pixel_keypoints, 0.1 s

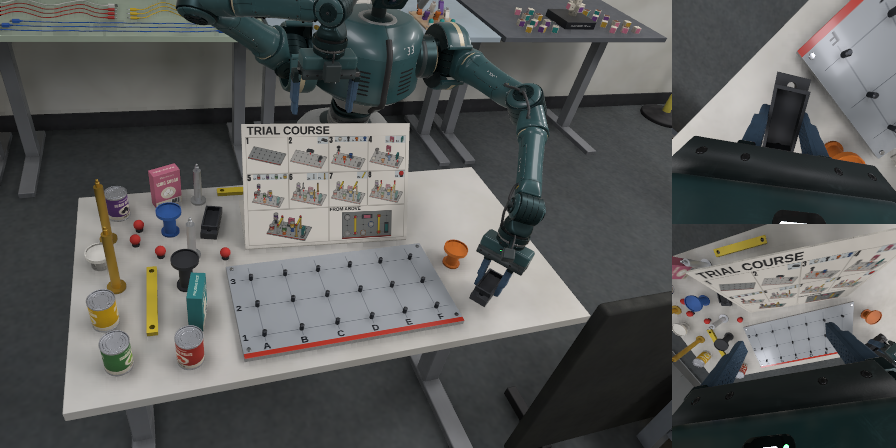R -30 -250 1148, -12 75 65, 95 -9 29, 110. L 354 142 1250, -25 83 50, -79 -47 40, 39. Base. Camera 934, 12 -75 -65

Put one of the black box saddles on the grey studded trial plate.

R492243500 L662522496633580491652592499
